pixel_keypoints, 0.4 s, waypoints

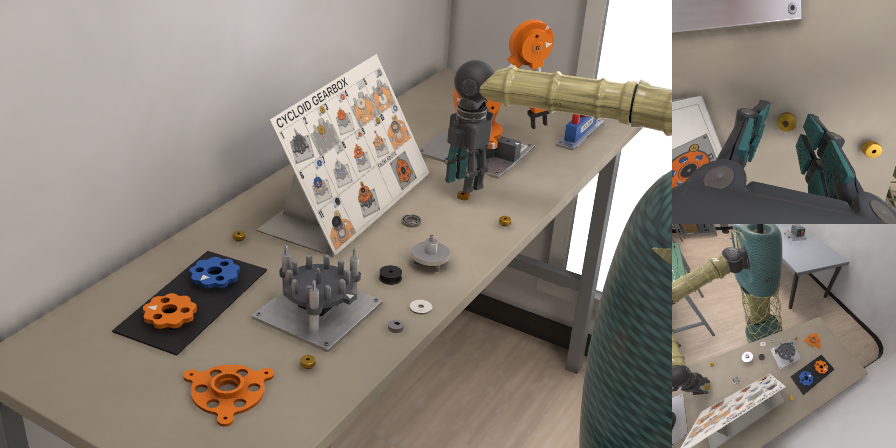R 284 -102 2109, -2 86 52, 56 44 -70, 47. Base. Camera 1888, 1 -86 -51

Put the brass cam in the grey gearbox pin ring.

R631374504616438504635456504 B500500500
